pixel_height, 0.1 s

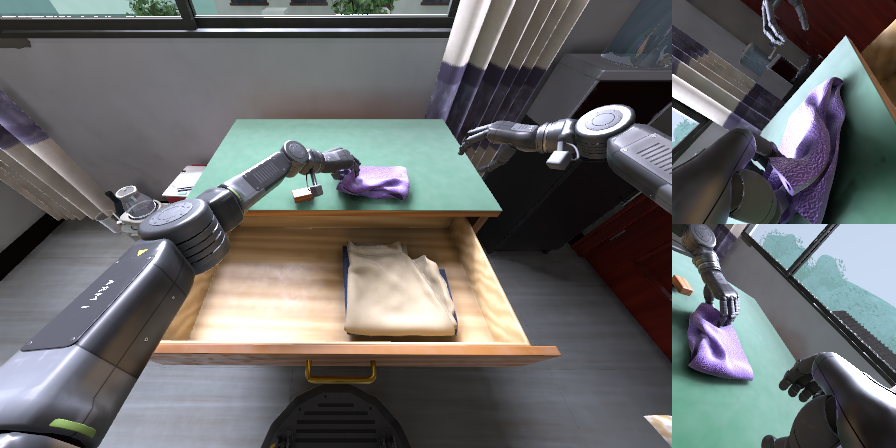R 362 341 513, -22 91 35, -66 -40 64, 54, tips 15 13 124, 21 81 125, 4 81 125, -13 82 121, -27 84 110. L 40 454 583, 29 87 40, -86 42 -28, 6, tips 15 -44 120, 21 -64 125, 5 -65 125, -13 -61 122, -27 -61 109. Base. Head 0 39. Camera 631, 0 76 65, 100 0 0

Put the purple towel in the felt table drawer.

R473158289500500500501t500500500i500500500m500500500r500499500l500500500 L348175183500500500494t505471482i499522491m500512495r500502500l500500500 B500500500
